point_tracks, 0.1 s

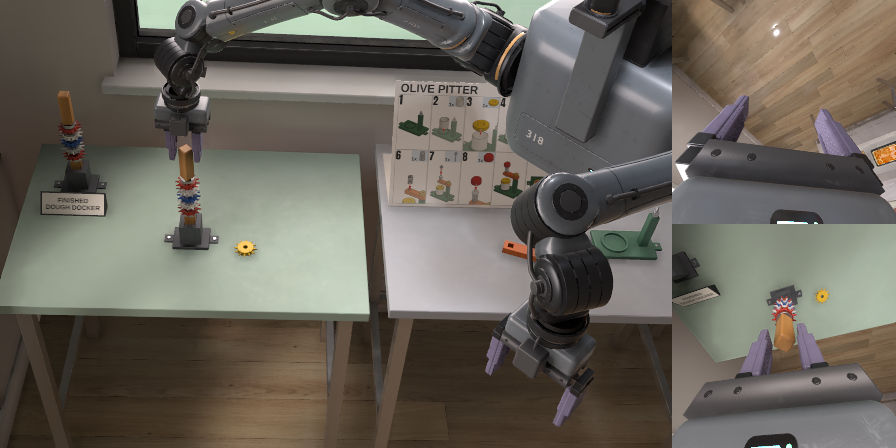R -288 -137 1703, -7 69 72, 100 9 1, 37. L 243 206 1121, -7 69 72, 72 53 -44, 94. Base. Camera 1390, 7 -69 -72
0: (180.9, 101.5, 1.617)
1: (169.6, 149.9, 1.702)
2: (199.1, 152.6, 1.703)
10: (551.7, 328.2, 1.035)
11: (566.5, 414.7, 1.096)
12: (492.2, 359.3, 1.146)
base: (0.000, 0.000, 0.000)

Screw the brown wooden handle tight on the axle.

0: (180.9, 101.5, 1.617)
1: (169.9, 154.3, 1.694)
2: (198.7, 148.2, 1.711)
